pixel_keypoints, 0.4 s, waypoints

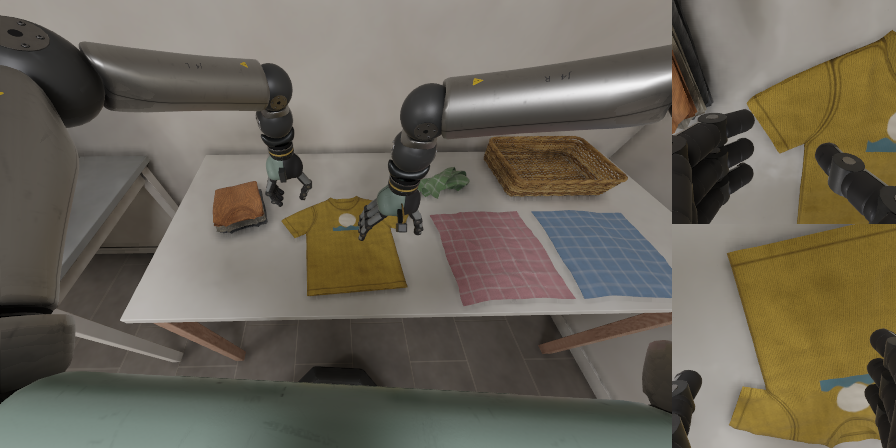R 136 13 596, 0 62 79, -100 -3 2, 125, tips 0 -72 145, 23 70 147, 0 70 147, -23 70 147. L -132 -82 686, 0 61 79, 100 -4 4, 45, tips 0 33 145, 23 -30 147, 0 -30 147, -23 -30 147. Base. Camera 612, 0 -61 -79

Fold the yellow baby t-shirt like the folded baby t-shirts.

R545473492561521494515519494t500514500i500482500m500482500r500482500 L446413515462461513445461514t500493499i500505499m500505499r500505499 B500500500
